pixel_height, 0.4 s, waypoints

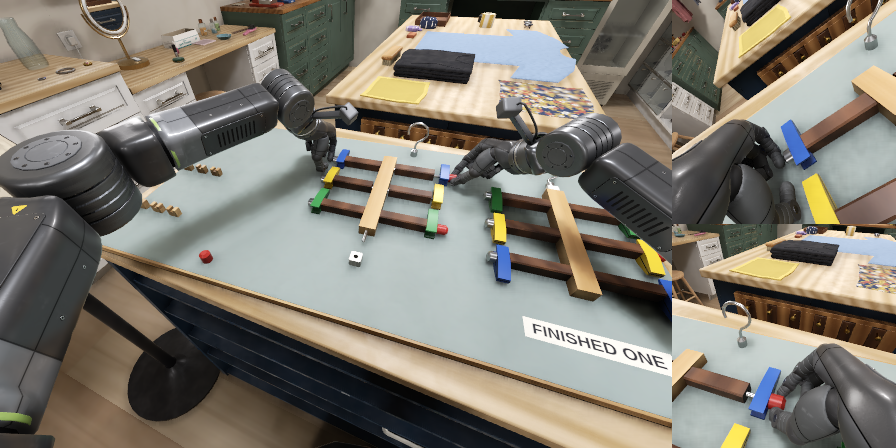R 251 361 485, -53 83 18, 32 0 95, 4, tips 15 34 124, 15 61 125, 7 45 63, -10 43 56, -22 42 51. L -30 375 558, 5 100 -1, -31 0 -95, 8, tips 18 -31 107, 18 -63 108, 7 -44 74, -10 -40 66, -22 -39 59. Base. Camera 391, -2 72 70, 100 2 0

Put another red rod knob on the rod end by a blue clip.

R450175031500500500496t501517494i502484494m500500500r500500500l501499501 L326165016500500500499t500500500i500500500m500500500r500500499l500500500 B500500500
